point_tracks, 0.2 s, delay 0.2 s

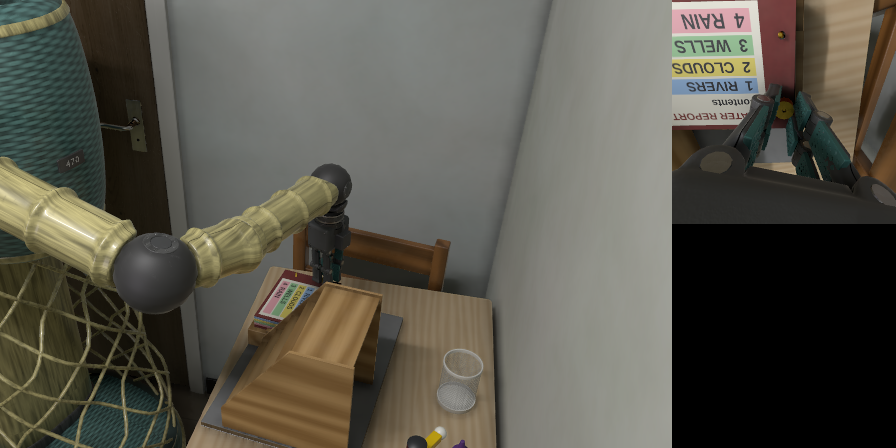R -21 113 1409, -4 84 54, 59 -42 69, 18. Camera 974, 5 -84 -55
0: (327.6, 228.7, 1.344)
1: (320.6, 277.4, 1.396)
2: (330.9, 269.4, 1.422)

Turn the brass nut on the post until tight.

0: (327.7, 228.8, 1.344)
1: (321.4, 273.5, 1.409)
2: (330.4, 273.0, 1.411)
